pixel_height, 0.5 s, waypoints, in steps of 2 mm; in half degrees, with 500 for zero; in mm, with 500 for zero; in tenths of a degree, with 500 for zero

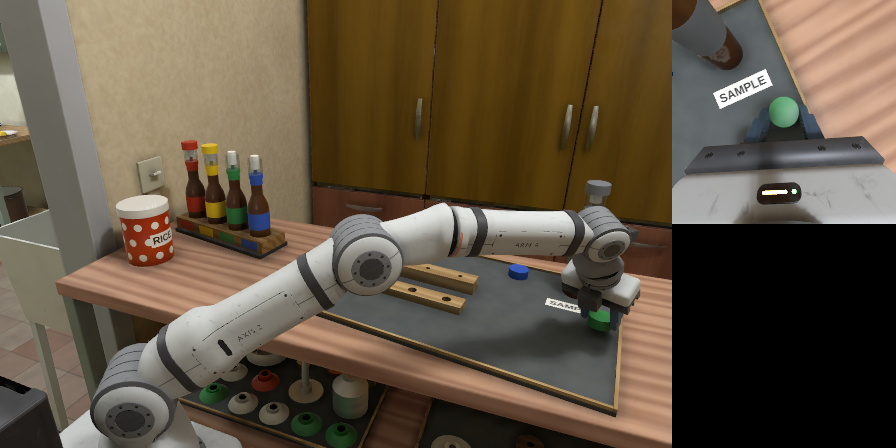R 486 492 735, 36 88 31, 64 1 -77, 42. Base. Camera 1662, 0 38 93, 100 1 0

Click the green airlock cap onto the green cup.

R553274617500493500490 B500500500
